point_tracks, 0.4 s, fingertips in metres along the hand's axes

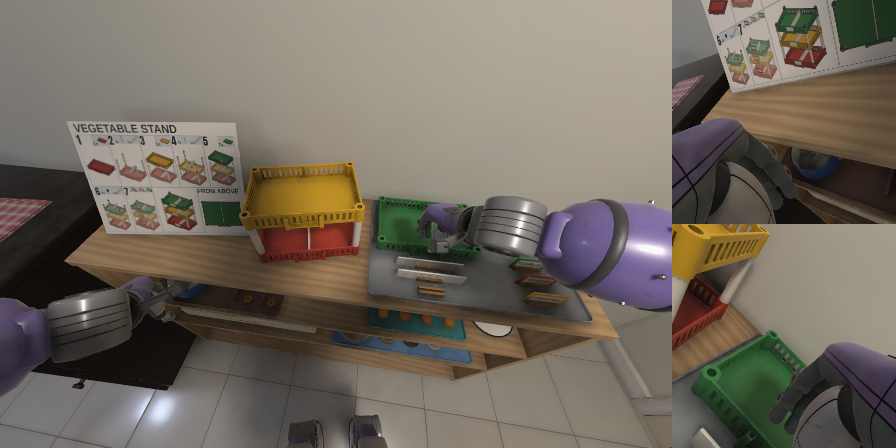R 212 38 521, 4 60 80, -11 -80 60, 22, tips 15 28 125, 24 66 126, 6 65 125, -10 40 66. L -364 182 485, 0 65 76, 70 55 -46, 26, tips 15 -26 124, 24 -67 125, 6 -67 126, -10 -40 66. Base. Head -4 50. Camera 530, 0 -64 -76
0: (445.6, 205.3, 0.425)
1: (430.4, 247.5, 0.509)
2: (424.0, 232.1, 0.534)
3 thumb: (0.015, 0.028, 0.125)
4 index: (0.024, 0.066, 0.126)
5 middle: (0.006, 0.065, 0.125)
6 ring: (-0.010, 0.040, 0.066)
10: (125.5, 282.9, 0.393)
11: (168.9, 315.6, 0.474)
12: (161.5, 300.2, 0.495)
13 thumb: (0.015, -0.026, 0.124)
14 index: (0.024, -0.067, 0.125)
15 middle: (0.006, -0.067, 0.126)
16 ring: (-0.010, -0.040, 0.066)
base: (0.000, 0.000, 0.000)
head: (-0.073, 0.870)

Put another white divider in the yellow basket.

0: (457.1, 230.7, 0.426)
1: (437.3, 271.2, 0.505)
2: (434.2, 255.0, 0.532)
3 thumb: (0.015, 0.028, 0.124)
4 index: (0.025, 0.066, 0.126)
6 ring: (-0.010, 0.041, 0.066)
10: (125.4, 282.7, 0.393)
11: (168.7, 315.5, 0.474)
12: (161.3, 300.0, 0.495)
14 index: (0.023, -0.066, 0.125)
head: (-0.071, 0.870)
